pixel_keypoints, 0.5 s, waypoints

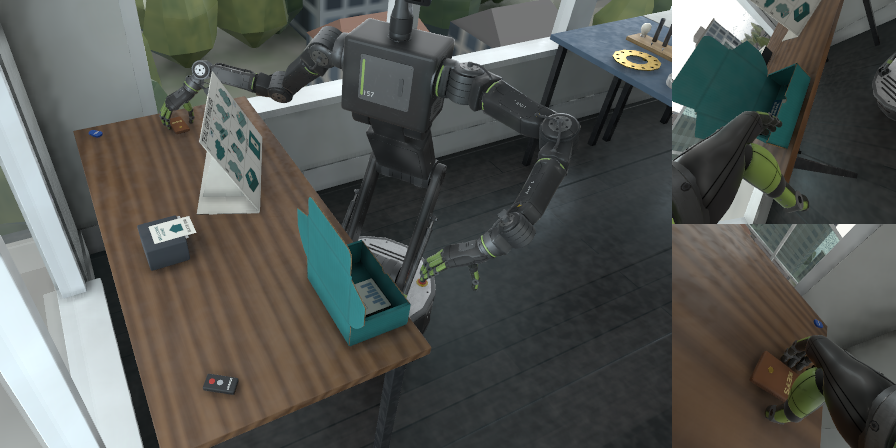R -582 -373 2069, -14 71 69, -84 28 -46, 69, tips 13 0 124, 21 84 125, 4 85 125, -12 85 121, -27 81 109. L 282 140 1391, -14 82 55, 96 25 -14, 96, tips 15 17 120, 21 -110 121, 4 -111 123, -12 -111 119, -28 -108 100. Base. Camera 1134, 3 -75 -66

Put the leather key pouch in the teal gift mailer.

R342311504352350500336354507t501516501i500485500m500485500r500485500l500488500 L624523501634592500589572500t501501500i500499500m500499500r500501500l500500500 B500500501
